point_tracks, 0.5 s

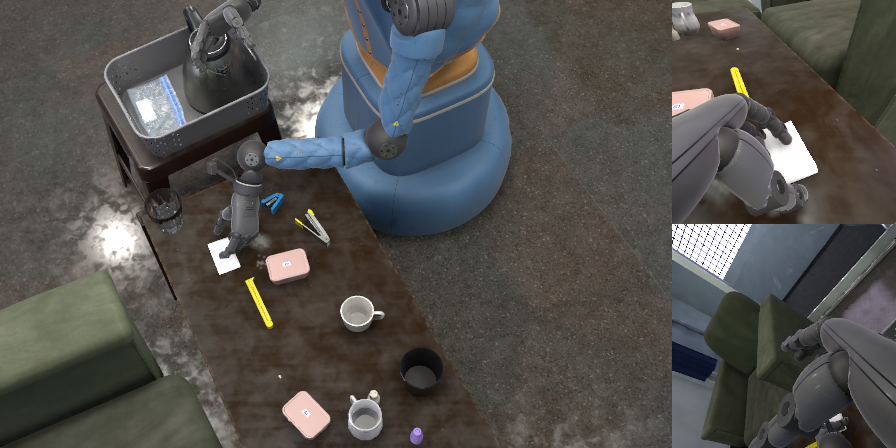R -235 -360 1874, 16 87 -47, -96 25 14, 96, tips 17 -13 122, 29 106 124, 6 107 125, -18 107 121. L -261 41 2081, -52 54 67, -35 -84 41, 30, tips 17 -14 124, 26 -78 125, 6 -44 75, -13 -40 67. Camera 1833, -4 -50 -87
0: (216.5, 6.4, 1.930)
1: (248.5, 42.2, 1.866)
2: (196.1, 57.8, 1.882)
3: (0.017, -0.013, 0.122)
4: (0.029, 0.106, 0.124)
5: (0.006, 0.107, 0.125)
6: (-0.018, 0.107, 0.121)
10: (245.6, 212.7, 2.001)
11: (218.9, 231.7, 2.092)
12: (225.4, 250.3, 2.071)
13: (0.017, -0.014, 0.124)
14: (0.026, -0.078, 0.125)
15: (0.006, -0.044, 0.075)
16: (-0.013, -0.040, 0.067)

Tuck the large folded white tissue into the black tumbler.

0: (216.5, 6.6, 1.931)
1: (248.5, 42.3, 1.866)
2: (196.1, 58.0, 1.883)
10: (245.4, 215.6, 2.011)
11: (219.0, 234.9, 2.100)
12: (225.0, 252.3, 2.081)
13: (0.016, -0.018, 0.124)
14: (0.026, -0.076, 0.125)
15: (0.006, -0.044, 0.076)
